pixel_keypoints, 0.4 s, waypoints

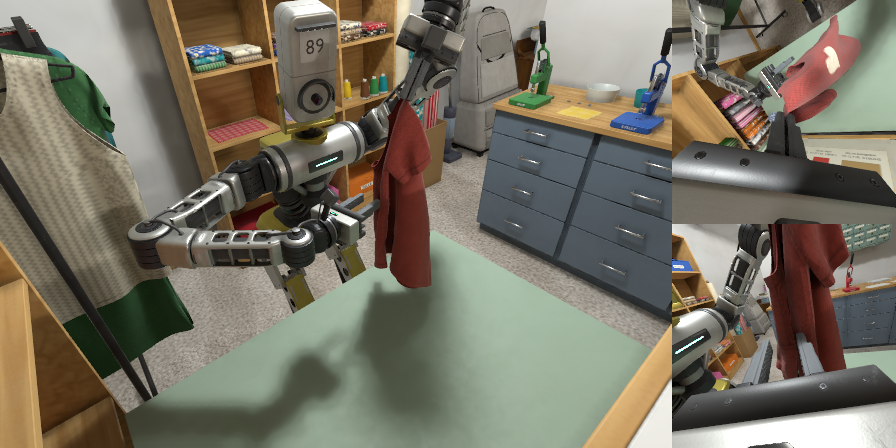R 68 -48 831, 67 -45 59, 74 34 -58, 34. L 137 -249 713, -36 89 27, 93 35 11, 2. Base. Camera 1523, -7 -82 -57

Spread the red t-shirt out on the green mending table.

R504491528535454514542458538 L598207500575306499566302500
